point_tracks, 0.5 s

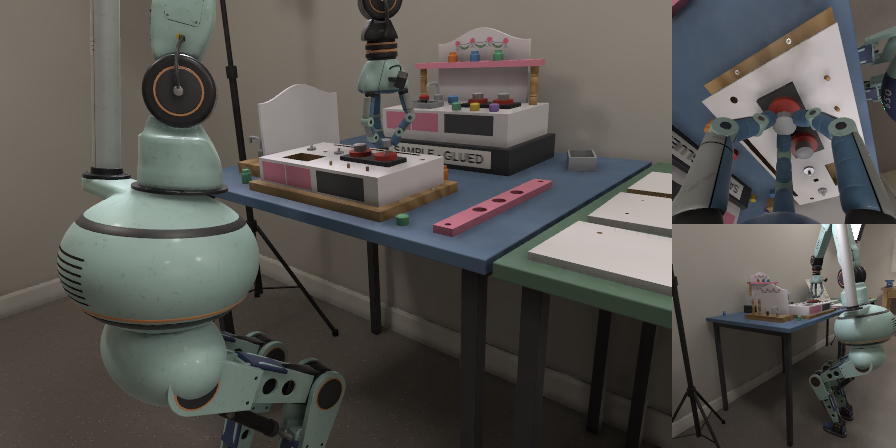R 95 -166 1009, 7 94 32, -97 -1 24, 20, tips 0 -18 146, 17 9 145, -15 8 146. Base. Camera 1060, -7 -94 -32
0: (381.4, 74.3, 0.970)
1: (394.0, 137.7, 1.004)
2: (373.7, 138.3, 1.014)
3: (0.000, -0.018, 0.146)
4: (0.017, 0.009, 0.145)
5: (-0.015, 0.008, 0.146)
base: (0.000, 0.000, 0.000)

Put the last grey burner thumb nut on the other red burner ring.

0: (381.9, 77.2, 0.972)
1: (390.7, 140.5, 1.008)
2: (377.8, 140.8, 1.014)
3: (0.000, -0.001, 0.138)
4: (-0.004, -0.002, 0.133)
5: (0.007, -0.004, 0.133)
